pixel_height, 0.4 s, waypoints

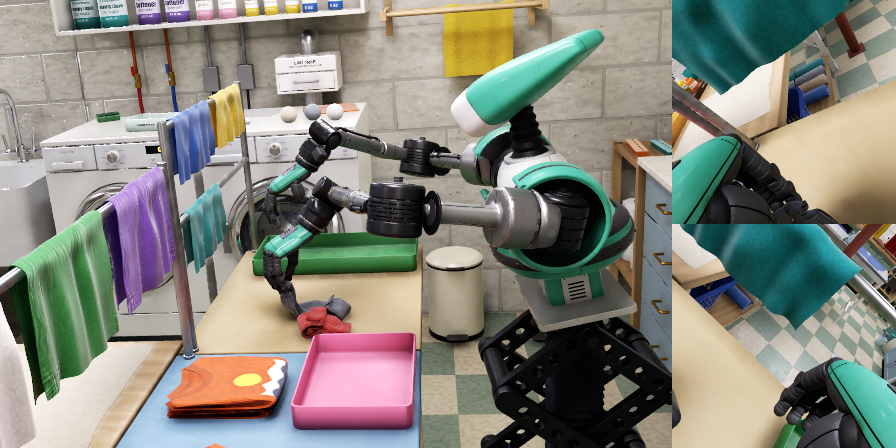R -152 515 1757, 0 100 -1, -100 0 -6, 33, tips 15 23 124, 21 71 125, 4 71 125, -13 71 121, -27 73 109. L -162 594 1556, -8 100 -3, 96 9 26, 0, tips 16 -38 126, 23 -53 126, 5 -50 127, -12 -47 121, -28 -49 109. Base. Camera 675, -2 29 96, 100 8 0

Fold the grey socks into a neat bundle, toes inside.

R287220160500500500501t500500500i500500500m500500500l499500500 L289278088498510512500t501474489i498513495m500509496r500500500l500500500 B500500500
